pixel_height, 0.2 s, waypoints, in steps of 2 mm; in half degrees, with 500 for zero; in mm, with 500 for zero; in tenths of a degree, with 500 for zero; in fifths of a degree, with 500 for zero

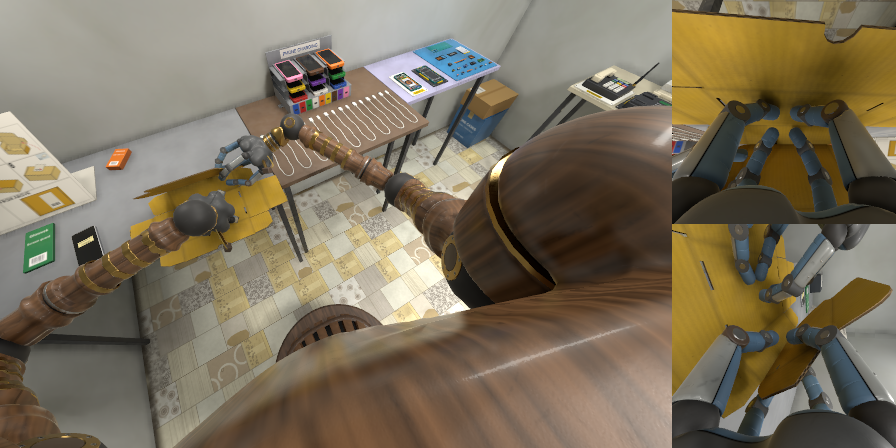R -379 592 521, -83 35 -43, -55 -58 60, 34, tips 0 -24 179, 23 -4 179, 0 29 180, -27 29 176. L -405 646 408, -33 77 55, -33 45 -83, 31, tips 0 26 178, 25 3 178, 0 -25 179, -25 0 179. Base. Head -26 61. Camera 1497, 0 87 49, 100 0 0

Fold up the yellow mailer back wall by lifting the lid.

R226183444495495494485t500500500i500512499m501491497r507440497 L218211419501500500519t500518507i524499508m500500500r500500500
